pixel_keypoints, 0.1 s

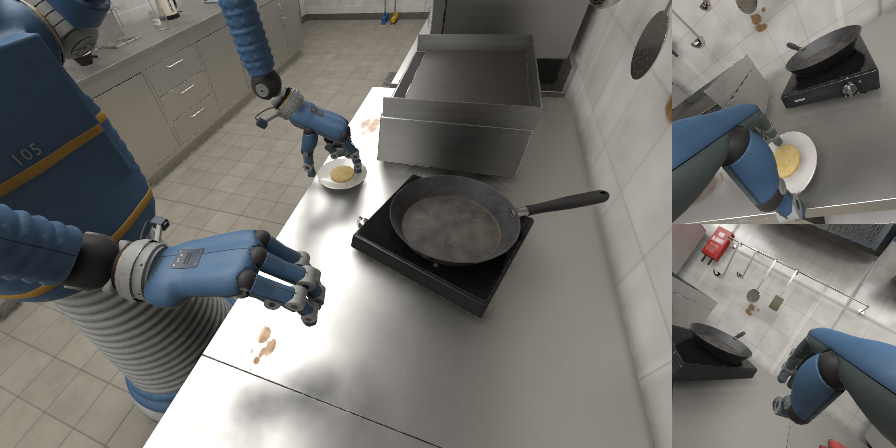R -62 121 537, 69 54 49, 72 -44 -53, 30, tips 26 46 198, 37 102 199, 8 103 199, -22 104 194. L -5 -175 1005, 16 69 71, -98 5 17, 84, tips 27 0 198, 27 -149 200, 11 -71 120, -18 -64 106. Camera 640, -10 -69 -72

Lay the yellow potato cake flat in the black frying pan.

R405555501454612498472599504t500500500m500500500r500500500 L490368502481418501510415503t500497500i500504500m500500500r500500501
